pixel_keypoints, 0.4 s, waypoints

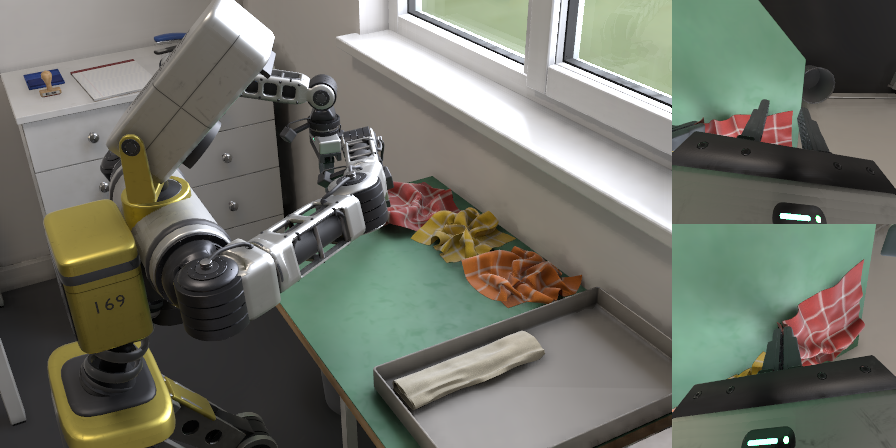R 86 -20 1656, 20 62 76, -28 -71 65, 2. L -19 -93 1746, 5 86 50, -23 -48 85, 41. Base. Camera 875, -5 -86 -50

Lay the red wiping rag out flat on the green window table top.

R530427500542488501538479499 L507379519504443517516460520 B500500500
